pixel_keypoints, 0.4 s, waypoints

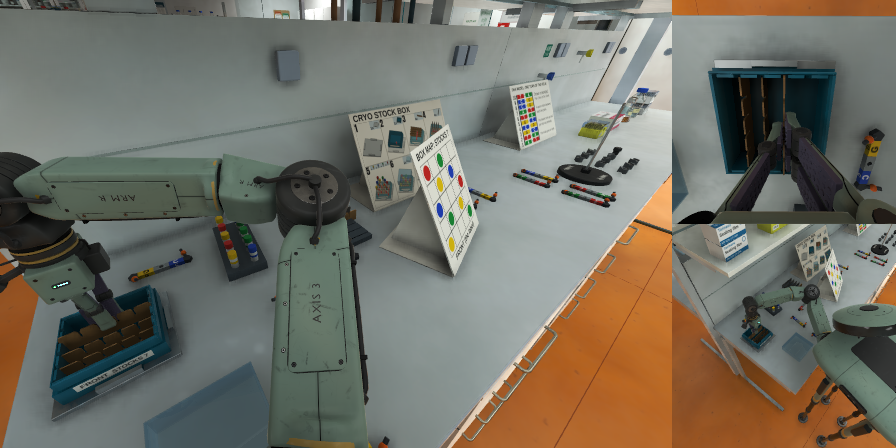R -392 160 452, -1 82 57, -58 -47 66, 1. Base. Camera 452, 0 -82 -57

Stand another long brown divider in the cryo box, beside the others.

R232569514273648515273638508 B500500500
